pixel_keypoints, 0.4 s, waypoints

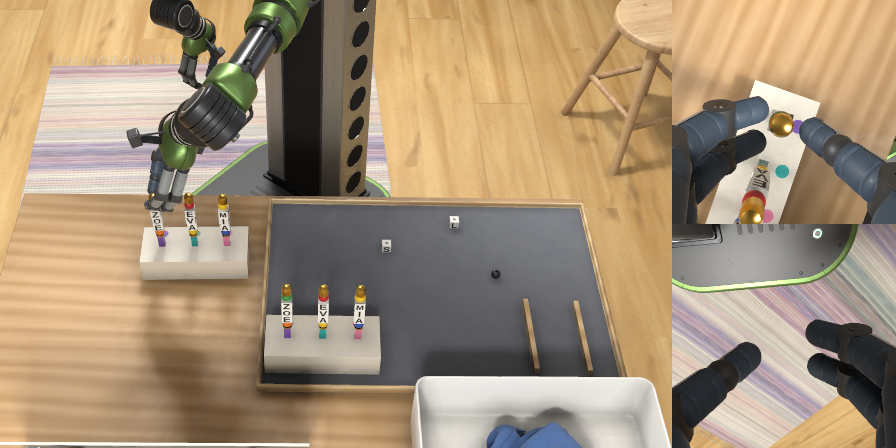R -320 -351 2322, -3 68 73, -62 56 -55, 27, tips 0 -23 145, 12 22 147, -12 22 147. L -292 -48 1569, -42 70 58, -28 -71 65, 19, tips 0 18 146, 12 -18 146, -12 -18 147. Base. Camera 2102, 2 -68 -73

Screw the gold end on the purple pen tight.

R363219500372275499360287501t500500500i500500500m500500500 L335357511312447498325462504t500500500i500499500m500501500 B500500500
